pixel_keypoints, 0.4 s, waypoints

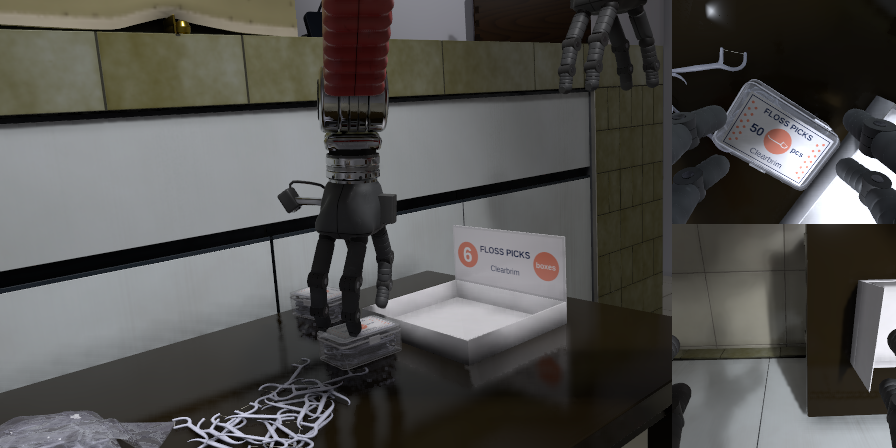R 367 -192 800, 8 98 15, -81 16 -57, 126, tips 18 -74 147, 18 74 147, -18 74 147, -18 -74 147. L 21 96 694, 1 98 21, 39 -20 90, 73, tips 18 45 147, 18 -44 147, -18 -45 147, -18 45 147. Camera 260, -8 -98 -15

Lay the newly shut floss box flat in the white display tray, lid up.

R770148500 L513468505513602508519642490t500501500i500500500m500501500r500501500
